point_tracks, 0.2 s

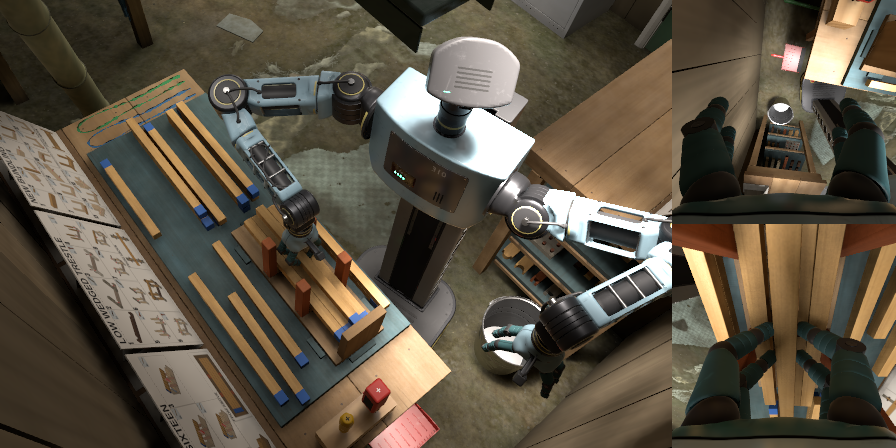R -93 73 1423, -6 48 87, -78 52 -34, 19, tips 18 -16 131, 19 19 131, -19 19 132, -19 -15 132. L 356 266 1071, -5 49 87, -75 -59 29, 112, tips 19 66 131, 19 -66 131, -19 -66 131, -19 66 131. Base. Camera 1414, 5 -49 -87
0: (298.9, 229.3, 1.318)
1: (304.9, 247.4, 1.430)
2: (292.7, 255.6, 1.417)
3: (0.018, -0.016, 0.131)
4: (0.019, 0.019, 0.131)
5: (-0.019, 0.019, 0.132)
6: (-0.019, -0.015, 0.132)
10: (543.5, 342.2, 0.967)
11: (491.5, 339.2, 1.090)
12: (549.7, 384.5, 1.052)
13: (0.019, 0.066, 0.131)
14: (0.019, -0.066, 0.131)
15: (-0.019, -0.066, 0.131)
16: (-0.019, 0.066, 0.131)
base: (0.000, 0.000, 0.000)

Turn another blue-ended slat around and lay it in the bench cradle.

0: (297.0, 228.5, 1.318)
1: (301.1, 248.8, 1.426)
2: (293.7, 253.8, 1.418)
3: (0.019, -0.007, 0.128)
4: (0.019, 0.003, 0.125)
5: (-0.019, 0.000, 0.125)
6: (-0.019, -0.001, 0.125)
10: (543.7, 341.0, 0.967)
11: (491.7, 338.2, 1.091)
12: (550.0, 383.5, 1.052)
